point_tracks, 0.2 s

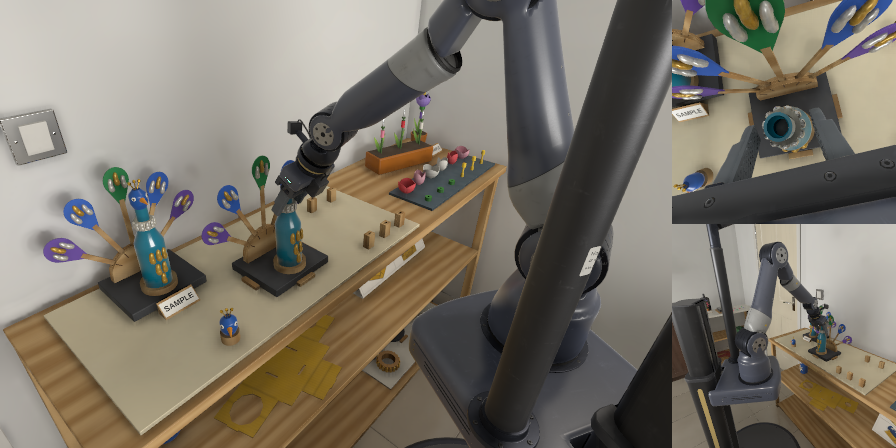R -100 -44 894, -43 56 71, 60 -41 69, 56. Base. Camera 625, 2 -85 -52
0: (309.8, 164.5, 0.809)
1: (274.9, 208.9, 0.868)
2: (299.3, 195.3, 0.920)
base: (0.000, 0.000, 0.000)

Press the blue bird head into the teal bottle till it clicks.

0: (311.3, 161.5, 0.803)
1: (276.1, 206.4, 0.863)
2: (300.6, 192.8, 0.915)
